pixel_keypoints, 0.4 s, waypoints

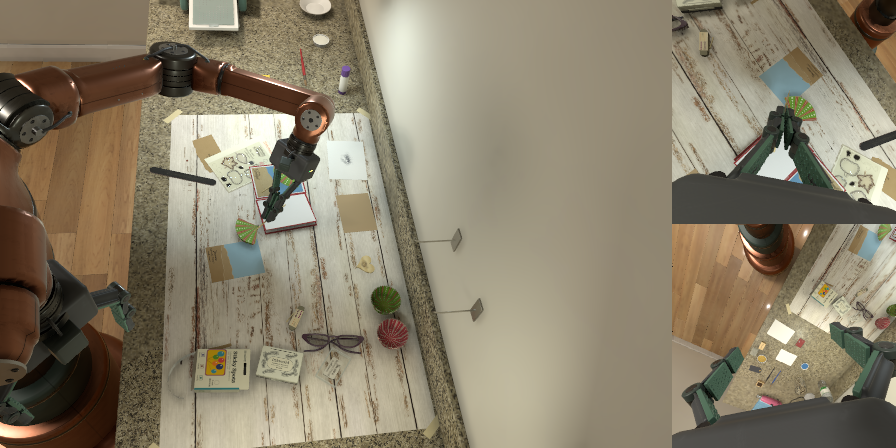R -321 177 697, -12 55 82, 60 -62 50, 138. L -157 -27 1344, -42 79 45, -77 -57 28, 2. Camera 1197, 12 -55 -82

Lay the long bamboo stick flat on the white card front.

R213654499187787500292644500 L472413535446462540449469540
